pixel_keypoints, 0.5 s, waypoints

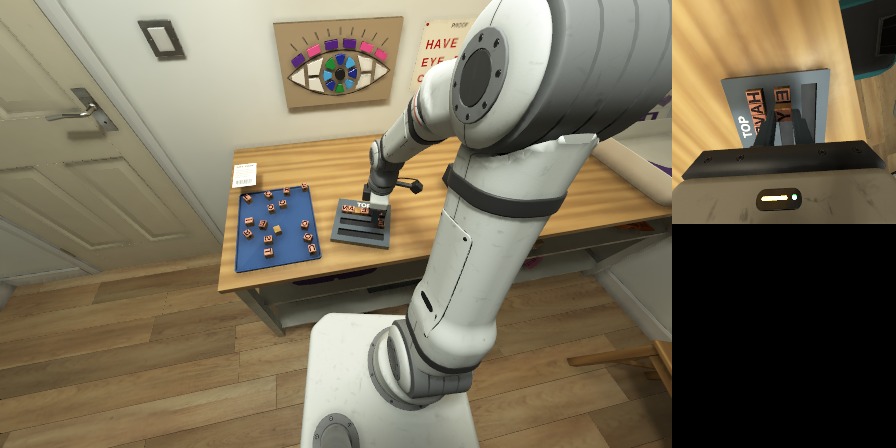R 119 -25 709, 1 59 81, -17 80 -58, 23. Camera 620, 0 -59 -80

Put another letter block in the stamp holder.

R543454535537483535536506524
